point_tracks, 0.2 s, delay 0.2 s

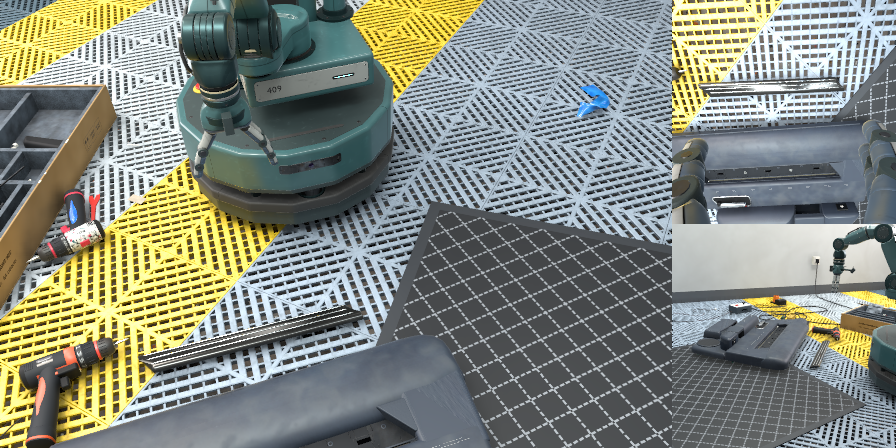R -167 -102 1063, 6 73 68, 96 -22 15, 106, tips 0 -63 122, 10 62 123, -10 62 123. Camera 1049, -6 -73 -68
0: (221.6, 100.2, 0.981)
1: (197.1, 170.0, 1.053)
2: (271.6, 154.3, 1.073)
3: (0.000, -0.063, 0.122)
4: (0.010, 0.062, 0.123)
5: (-0.010, 0.062, 0.123)

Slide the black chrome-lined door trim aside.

0: (222.6, 105.5, 0.987)
1: (198.2, 174.6, 1.059)
2: (272.2, 158.9, 1.079)
